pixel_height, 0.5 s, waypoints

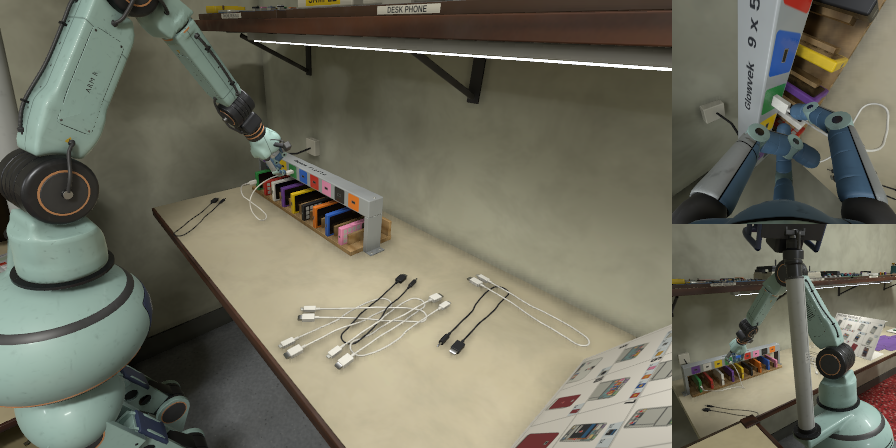R -162 384 1116, 37 79 48, -79 54 -29, 26, tips 0 29 102, 15 9 146, -15 9 146. Base. Camera 536, 0 46 89, 100 -1 0

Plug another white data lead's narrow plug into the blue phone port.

R279158192496458480501t500500500i500500500m500501500
